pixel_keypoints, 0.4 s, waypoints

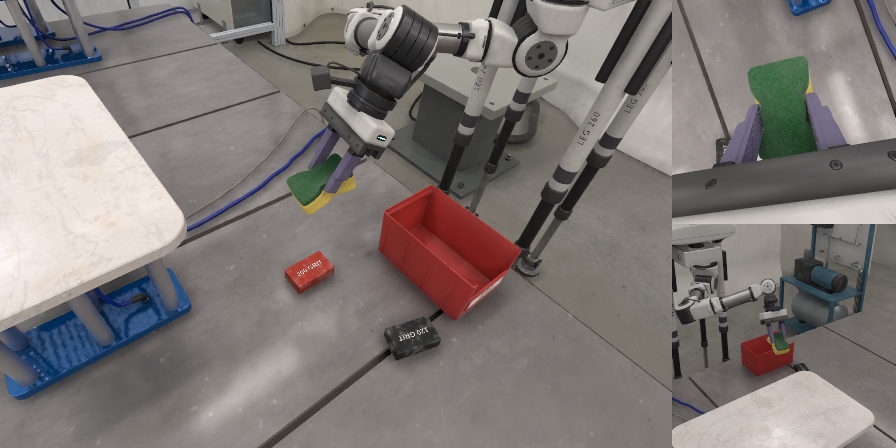R -18 -77 624, -50 74 46, -50 -68 55, 44. Camera 688, 6 -69 -72

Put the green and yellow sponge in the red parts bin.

R595353519572466540548434532
